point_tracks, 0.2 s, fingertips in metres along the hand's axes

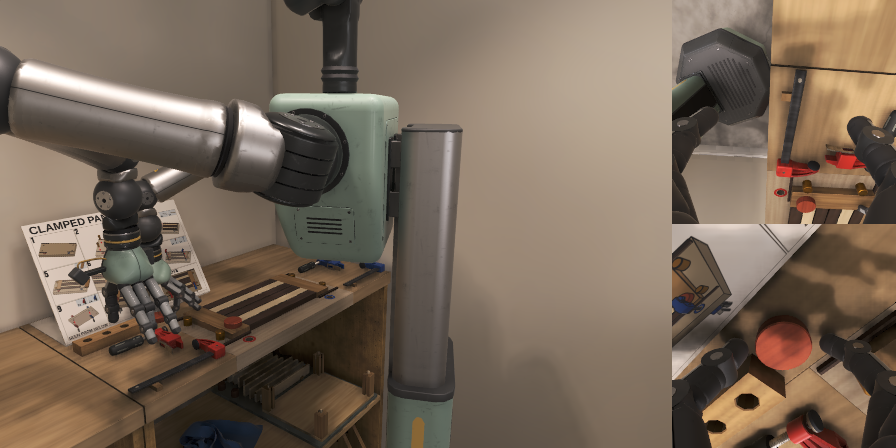R -465 231 1242, 3 96 26, 97 -9 23, 54, tips 0 -37 145, 23 102 129, 0 35 146, -23 102 129. L -373 180 866, -1 97 24, -81 -15 57, 99, tips 0 59 145, 23 -102 129, 0 -58 146, -23 -102 129. Base. Camera 1413, 1 -97 -24
0: (150.5, 268.5, 1.211)
1: (141.6, 313.7, 1.234)
2: (171.5, 309.8, 1.251)
3 thumb: (0.000, -0.037, 0.145)
4 index: (0.023, 0.102, 0.129)
5 middle: (0.000, 0.035, 0.146)
6 ring: (-0.023, 0.102, 0.129)
10: (123.6, 259.2, 0.837)
11: (112.1, 313.7, 0.900)
12: (148.9, 331.3, 0.832)
13 thumb: (0.000, 0.059, 0.145)
14 index: (0.023, -0.102, 0.129)
15 middle: (0.000, -0.058, 0.146)
16 ring: (-0.023, -0.102, 0.129)
base: (0.000, 0.000, 0.000)

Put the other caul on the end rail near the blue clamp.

0: (150.7, 268.2, 1.211)
1: (143.2, 313.3, 1.235)
2: (170.3, 309.7, 1.250)
3 thumb: (0.000, -0.032, 0.145)
5 middle: (0.000, 0.030, 0.146)
10: (123.7, 259.2, 0.837)
11: (112.1, 313.6, 0.900)
12: (149.1, 331.3, 0.832)
